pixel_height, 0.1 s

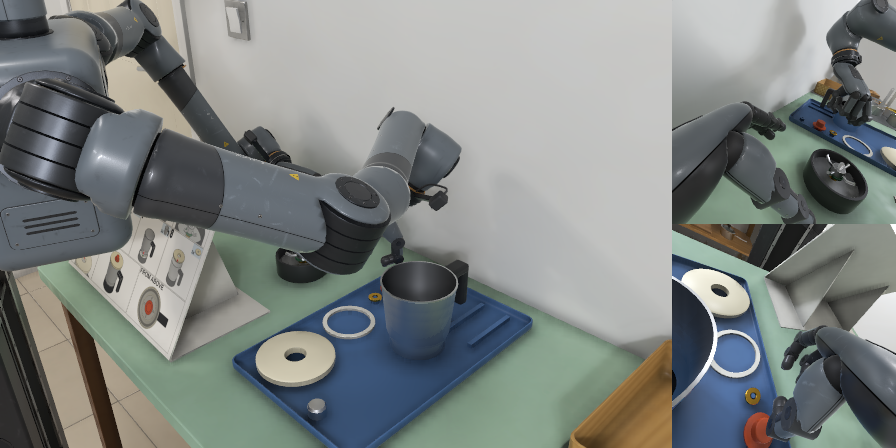R 38 550 914, 0 100 0, -100 0 -1, 20, tips 17 21 107, 26 72 109, 6 44 75, -13 40 67. L -84 551 1133, 2 55 -83, -100 9 4, 96, tips 17 13 122, 29 -106 123, 6 -107 125, -13 -40 67. Base. Camera 618, -2 45 89, 100 4 0

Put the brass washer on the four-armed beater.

R370268064500463500501t500499500i500499500m500500500r500500500 L304212067t500500500i500500500m500500500r500500500 B500500500
